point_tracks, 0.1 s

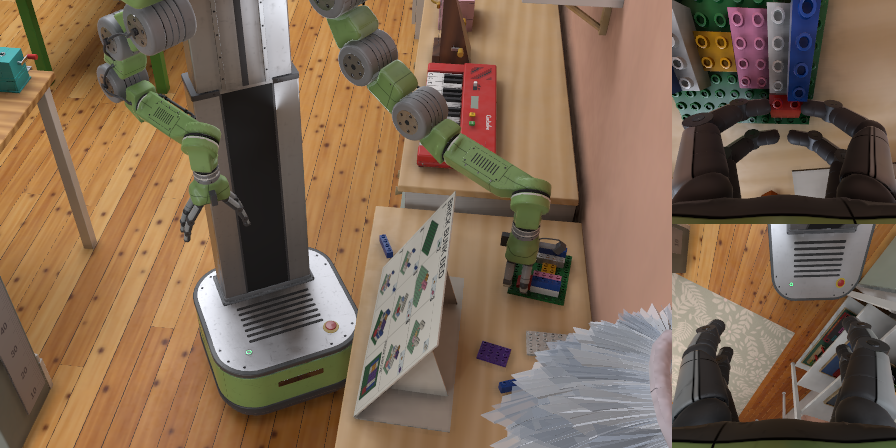R -292 1 1957, 2 73 68, 93 -26 25, 126, tips 18 -74 147, 18 74 147, -18 74 147, -18 -74 147. L 418 129 1866, 4 74 67, -32 65 -70, 27, tips 19 23 131, 18 -20 131, -18 -12 129, -18 12 129. Base. Camera 2109, -2 -73 -68
0: (207.8, 185.5, 1.876)
1: (184.5, 231.4, 1.939)
2: (243.1, 215.9, 1.975)
3: (0.018, -0.074, 0.147)
4: (0.018, 0.074, 0.147)
5: (-0.018, 0.074, 0.147)
6: (-0.018, -0.074, 0.147)
10: (522.5, 241.3, 1.785)
11: (514.7, 286.2, 1.849)
12: (517.9, 272.0, 1.882)
13: (0.019, 0.023, 0.131)
14: (0.018, -0.020, 0.131)
15: (-0.018, -0.012, 0.129)
16: (-0.018, 0.012, 0.129)
base: (0.000, 0.000, 0.000)

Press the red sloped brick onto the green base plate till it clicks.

0: (207.8, 185.5, 1.876)
1: (184.5, 231.4, 1.939)
2: (243.1, 215.8, 1.975)
10: (522.1, 242.5, 1.788)
11: (514.7, 285.0, 1.858)
12: (517.0, 275.3, 1.880)
13: (0.019, 0.019, 0.129)
14: (0.018, -0.014, 0.129)
15: (-0.018, -0.012, 0.128)
16: (-0.018, 0.011, 0.128)
